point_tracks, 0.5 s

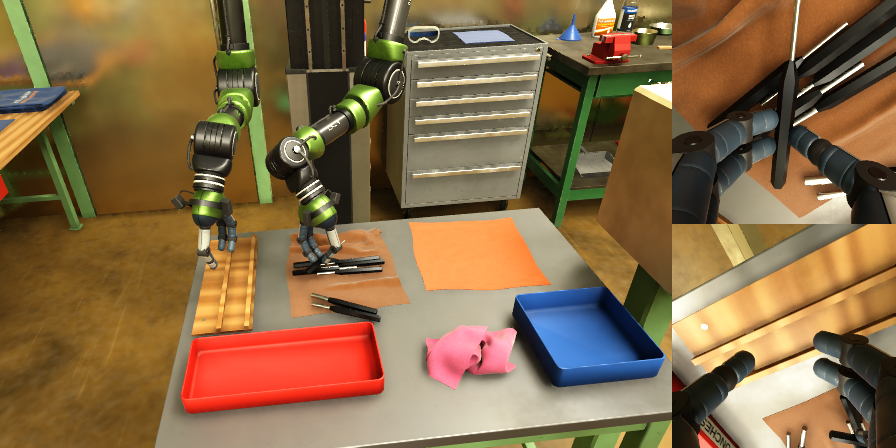R -245 62 1045, 4 84 54, 25 -53 81, 44, tips 0 -31 146, 12 30 147, -12 30 147. L -34 73 1115, 5 86 51, 82 26 -52, 8, tips 0 12 145, 12 -13 147, -12 -13 147. Base. Camera 1560, -4 -84 -54
0: (208.0, 203.1, 0.980)
1: (211.6, 261.3, 1.019)
2: (224.9, 243.7, 1.070)
3: (0.000, -0.031, 0.146)
4: (0.012, 0.030, 0.147)
5: (-0.012, 0.030, 0.147)
10: (316.4, 208.9, 1.054)
11: (324.9, 257.4, 1.108)
12: (315.1, 253.7, 1.122)
13: (0.000, 0.012, 0.145)
14: (0.012, -0.013, 0.147)
15: (-0.012, -0.013, 0.147)
base: (0.000, 0.000, 0.000)

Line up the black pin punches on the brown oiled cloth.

0: (208.1, 203.0, 0.980)
1: (211.7, 261.2, 1.019)
2: (225.0, 243.6, 1.071)
5: (-0.012, 0.029, 0.147)
10: (311.7, 208.3, 1.061)
11: (317.2, 256.3, 1.117)
12: (313.0, 252.0, 1.132)
13: (0.000, 0.003, 0.141)
14: (0.012, -0.005, 0.144)
15: (-0.012, -0.005, 0.144)
